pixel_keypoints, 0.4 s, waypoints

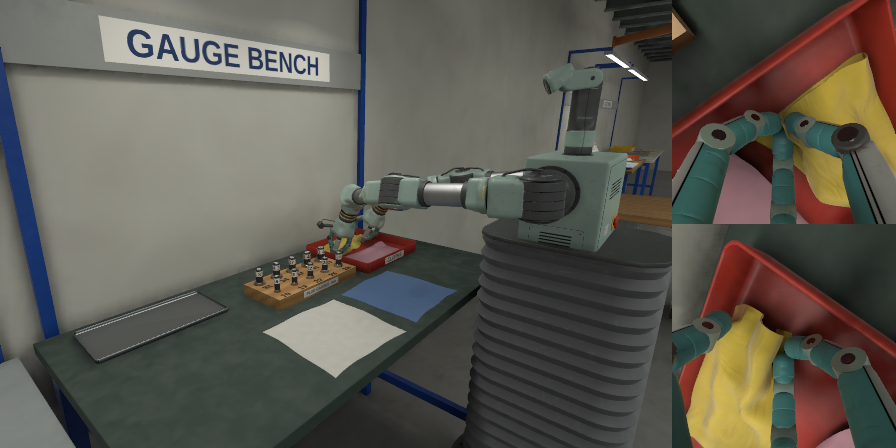R 112 59 1659, -38 74 55, 64 64 -42, 33, tips 0 -54 147, 8 5 146, -8 4 146. L -4 105 1485, -27 83 49, -70 -52 49, 4, tips 0 9 147, 9 -6 147, -8 -6 147. Base. Camera 1372, 0 -97 -26

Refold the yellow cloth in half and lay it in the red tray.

R538488500522515499529525502t500515501i499500500m500499500 L507501501497539498499542502t500497499i500501500m500501500 B500500500
